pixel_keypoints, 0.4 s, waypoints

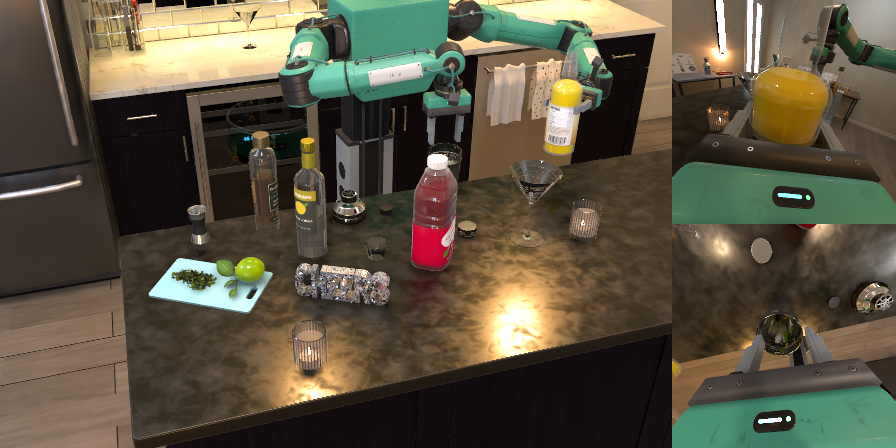R 278 -221 1926, 1 85 53, -98 12 -17, 60. L 618 -323 2055, -69 40 -61, -73 -34 60, 81. Base. Camera 1042, -2 -85 -52

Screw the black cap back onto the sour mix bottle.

R573312495585381484559376504 L744302499708315498738328501 B500500500
